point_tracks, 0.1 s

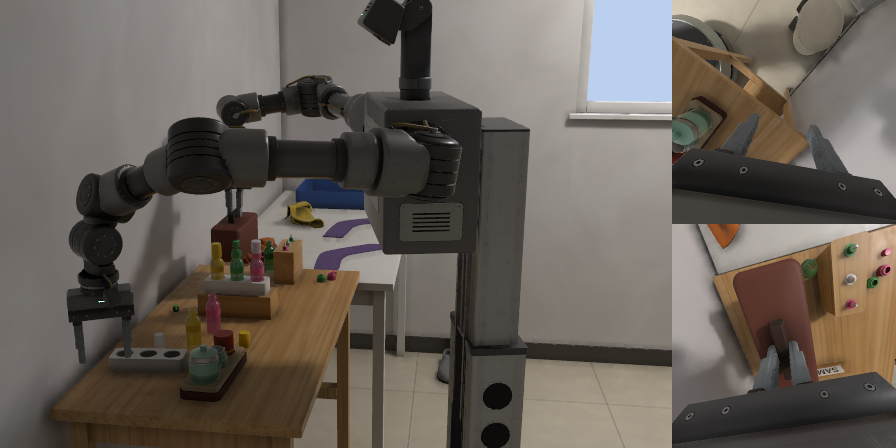R -285 -32 2185, 0 97 26, 99 4 -14, 15. L -416 232 1400, 0 97 25, -95 8 -30, 68. Camera 733, 0 -97 -26
0: (232.3, 169.6, 2.154)
1: (227.5, 211.3, 2.187)
2: (239.7, 211.8, 2.182)
10: (98.7, 288.8, 1.369)
11: (78.5, 355.0, 1.386)
12: (129.0, 348.5, 1.413)

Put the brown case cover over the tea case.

0: (229.7, 154.9, 2.106)
1: (226.6, 197.8, 2.138)
2: (235.9, 198.2, 2.134)
10: (98.6, 289.0, 1.369)
11: (78.3, 355.1, 1.386)
12: (128.8, 348.8, 1.413)
